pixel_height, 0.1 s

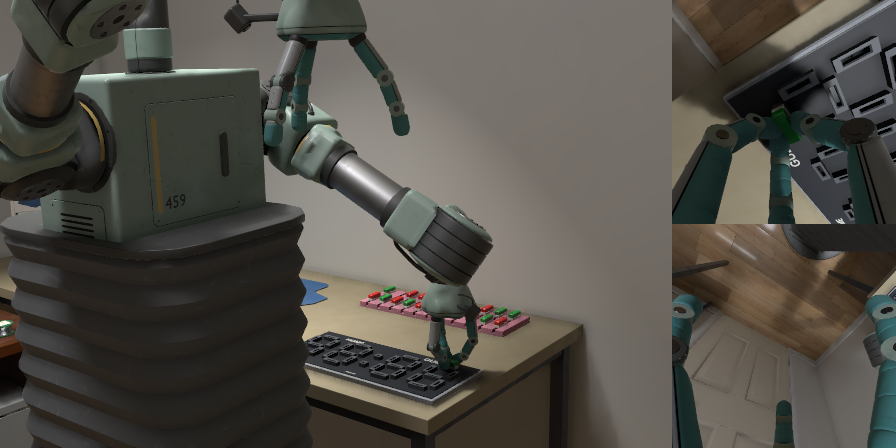R -15 82 909, 0 100 0, 61 0 79, 142, tips 0 -82 147, 71 41 147, -71 41 147. L 184 556 1424, 1 100 0, -65 1 -76, 5, tips 0 14 144, 4 -7 143, -4 -7 143. Base. Camera 590, -1 21 98, 100 3 0

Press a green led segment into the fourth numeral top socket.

R327124507500500500500 L448363027500500501540t500465473i465525459m535525458 B500500500
